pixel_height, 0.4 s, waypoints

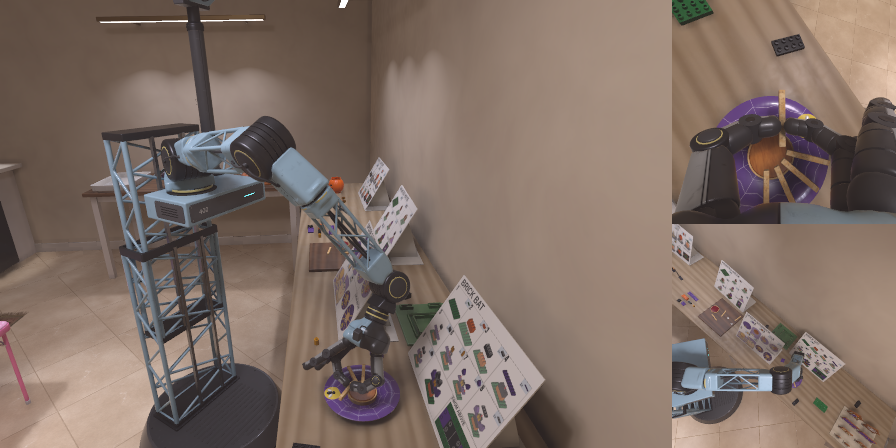R 16 726 794, -41 81 -42, -82 -12 56, 2, tips 0 -16 158, 30 113 167, 0 10 159, -30 110 168. Base. Camera 792, -1 34 94, 100 2 0

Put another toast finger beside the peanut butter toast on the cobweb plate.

R347390052500498500498t500502499i500503497m500498499r500500500 B500500500
